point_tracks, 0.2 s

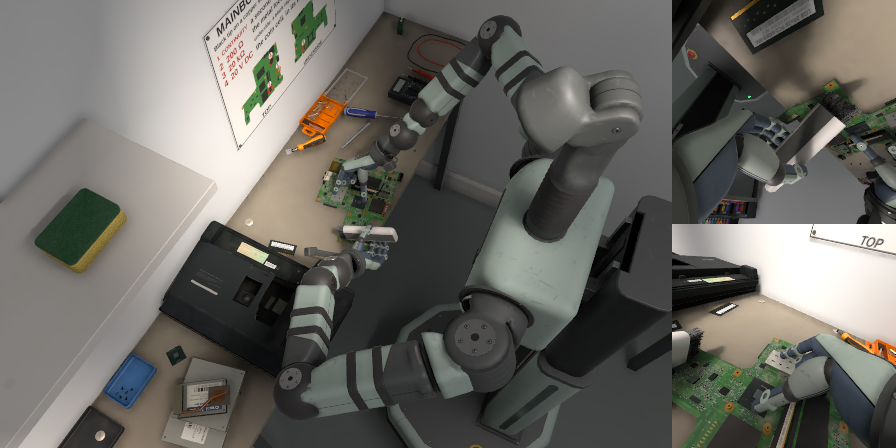R 34 -76 1419, -17 88 44, -94 -28 20, 46, tips 13 -1 106, 16 77 107, 5 38 53, -9 36 47. L 85 28 1317, 36 -77 53, -39 -64 -66, 36, tips 11 -13 105, 18 -61 105, 4 -62 105, -10 -63 103. Base. Camera 1971, -4 -49 -87
0: (357.5, 147.7, 1.366)
1: (361.0, 196.2, 1.413)
2: (336.2, 189.1, 1.426)
3: (0.013, -0.001, 0.106)
4: (0.016, 0.077, 0.107)
5: (0.005, 0.038, 0.053)
6: (-0.009, 0.036, 0.047)
10: (354.1, 277.2, 1.252)
11: (367.4, 227.3, 1.298)
12: (375.9, 242.6, 1.335)
13: (0.011, -0.013, 0.105)
14: (0.018, -0.061, 0.105)
15: (0.004, -0.062, 0.105)
16: (-0.010, -0.063, 0.103)
base: (0.000, 0.000, 0.000)

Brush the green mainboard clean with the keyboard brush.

0: (357.5, 149.0, 1.371)
1: (358.9, 196.5, 1.420)
2: (339.8, 191.2, 1.431)
3: (0.013, 0.014, 0.108)
4: (0.014, 0.066, 0.108)
10: (355.9, 277.9, 1.252)
11: (370.2, 230.0, 1.302)
12: (376.5, 241.3, 1.330)
13: (0.016, -0.039, 0.098)
14: (0.017, -0.049, 0.102)
15: (0.004, -0.055, 0.103)
16: (-0.011, -0.059, 0.101)
